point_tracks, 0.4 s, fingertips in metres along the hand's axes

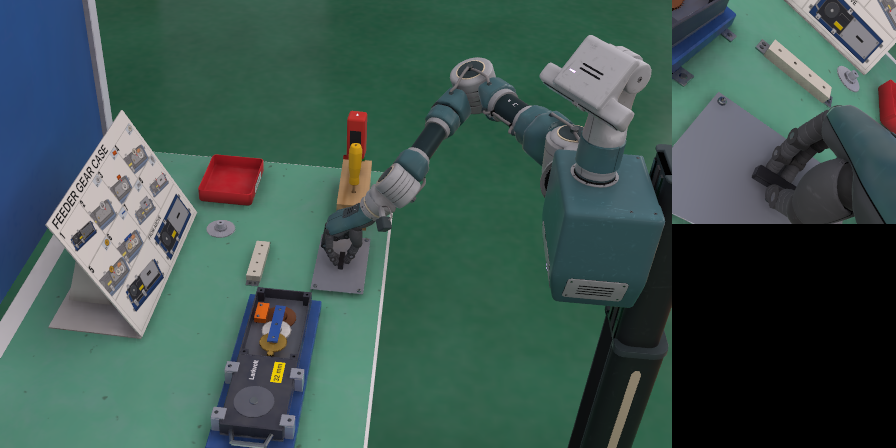R 12 74 1908, -5 79 61, -99 -11 7, 7, tips 15 36 124, 24 57 126, 6 57 125, -10 42 56, -22 42 51. Base. Camera 1236, 3 -80 -60
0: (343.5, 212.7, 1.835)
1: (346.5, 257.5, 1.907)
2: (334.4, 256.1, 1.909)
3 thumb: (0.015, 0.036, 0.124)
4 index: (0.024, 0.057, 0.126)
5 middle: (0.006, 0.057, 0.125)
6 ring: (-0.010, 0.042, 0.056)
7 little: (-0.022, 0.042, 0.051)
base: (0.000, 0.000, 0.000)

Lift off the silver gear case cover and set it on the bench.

0: (343.7, 215.8, 1.840)
1: (345.1, 260.2, 1.912)
2: (336.0, 259.1, 1.913)
3 thumb: (0.016, 0.038, 0.124)
4 index: (0.024, 0.056, 0.125)
5 middle: (0.006, 0.056, 0.125)
